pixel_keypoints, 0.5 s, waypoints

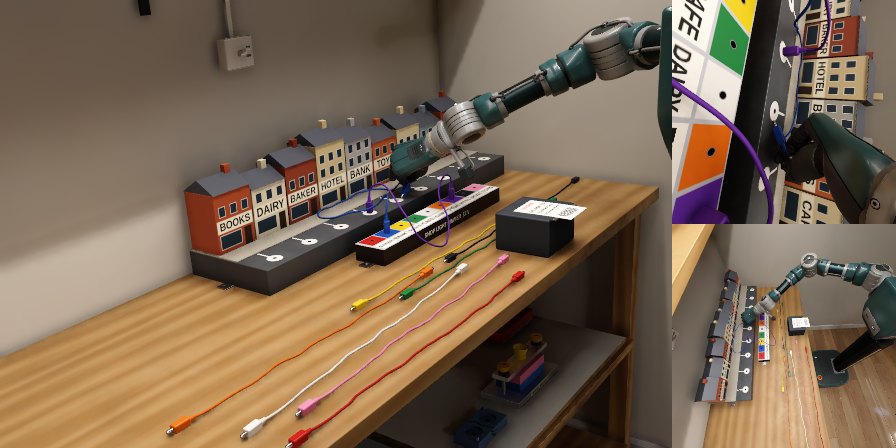R 154 -88 1737, -6 46 89, -98 15 -14, 0, tips 8 44 121, 19 40 121, 6 43 69, -10 41 61, -21 40 55. Base. Camera 550, -8 -94 -32

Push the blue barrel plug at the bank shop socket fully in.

R574398499574439500559443499t507481504i496530504m500500504r500500504l500500504 B500500500
